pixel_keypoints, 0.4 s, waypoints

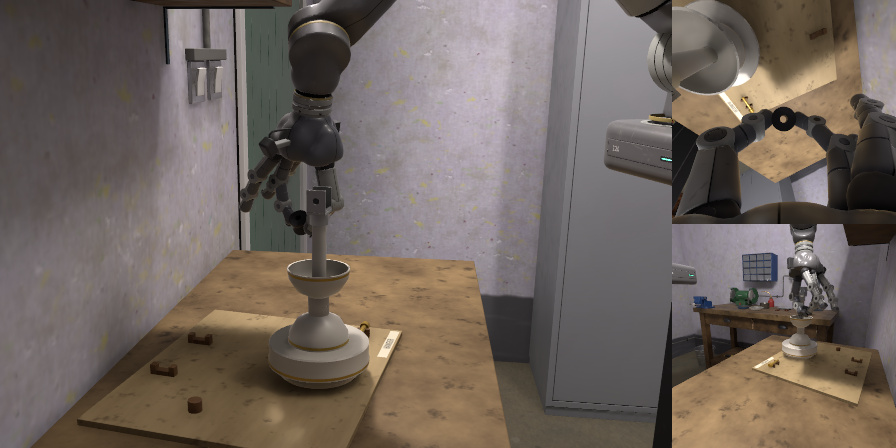R -57 -11 1101, -12 90 43, -75 -36 55, 23, tips 0 -26 175, 30 95 176, 0 20 178, -30 106 172. Camera 482, 1 -97 -24

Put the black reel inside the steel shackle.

R484333403497430451481423437t500509497i500500500m500485495r500503498
